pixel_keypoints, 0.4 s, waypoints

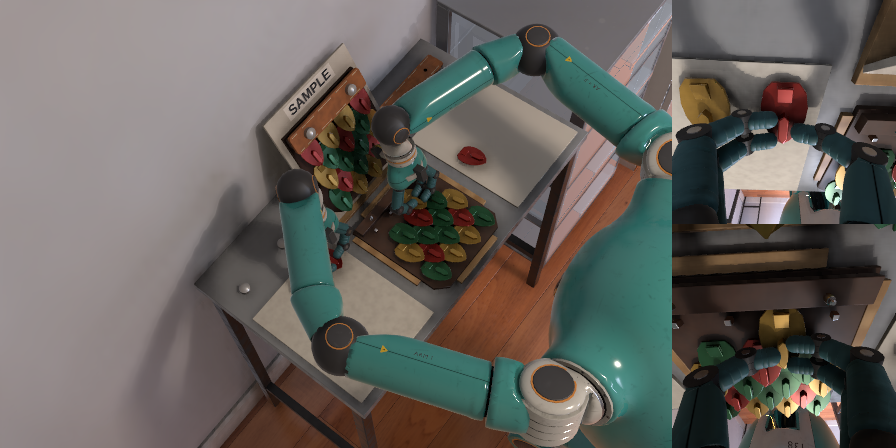R 162 -44 1730, 27 56 78, 62 -72 30, 5, tips 0 -12 129, 12 10 130, -12 10 130. L -4 74 1689, 27 57 77, 64 -71 30, 11, tips 0 15 129, 12 -14 130, -12 -14 130. Base. Camera 1546, -9 -46 -88

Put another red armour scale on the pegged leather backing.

R567406493575469493585452494t500496500i500504500m500504500 L478498493499546492493557494t500495498i500505498m500505498
